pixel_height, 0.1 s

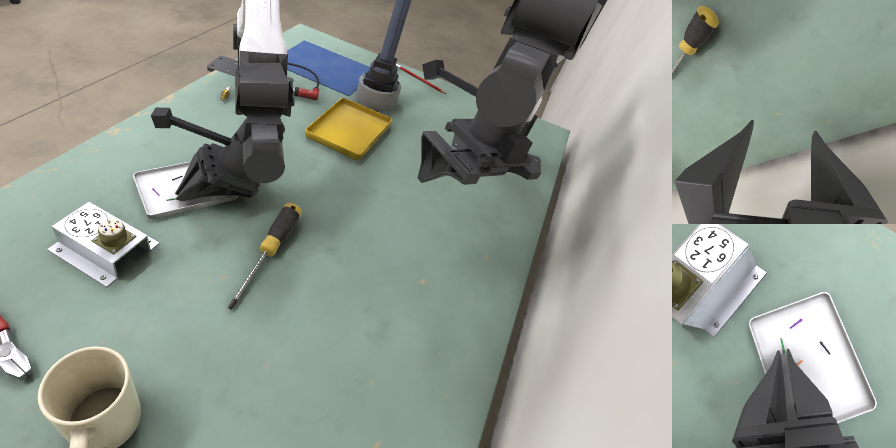R -173 537 552, -51 85 -10, -32 -8 94, 9. L 220 389 502, -7 99 -8, 93 10 36, 75. Camera 555, 11 71 69, 99 -15 0

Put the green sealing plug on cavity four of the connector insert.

R182194018499500498501 L444172166
